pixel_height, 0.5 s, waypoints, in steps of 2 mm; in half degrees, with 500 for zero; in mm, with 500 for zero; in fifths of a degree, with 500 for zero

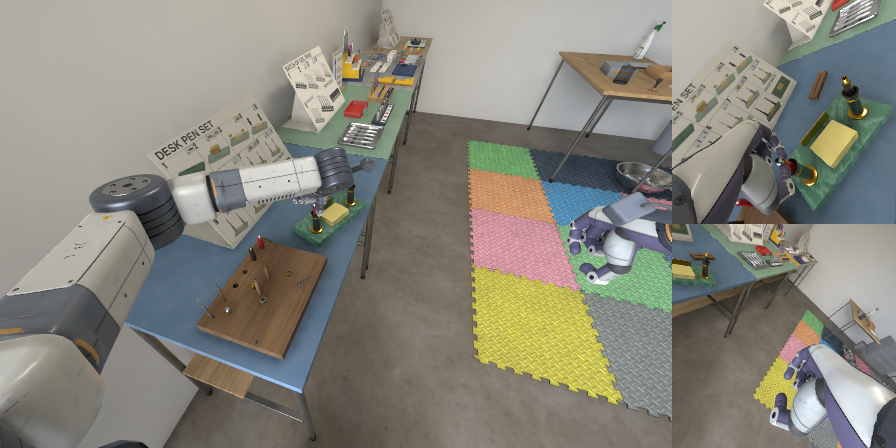R 380 340 266, -1 100 0, 20 0 98, 11, tips 18 28 107, 18 66 108, 6 43 74, -10 40 66, -21 39 59. L -58 476 553, -6 100 4, 51 7 -86, 2, tips 17 -34 106, 19 -57 108, 7 -45 62, -10 -43 56, -22 -41 51. Head 12 44. Camera 1352, 0 69 72, 100 0 0

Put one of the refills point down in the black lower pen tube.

R577262506500500500501t500500500i500500500m500500499r500500500l501500499 L313209438500500500511t500506501i499490500m500502508r500502506l500502505 E501500
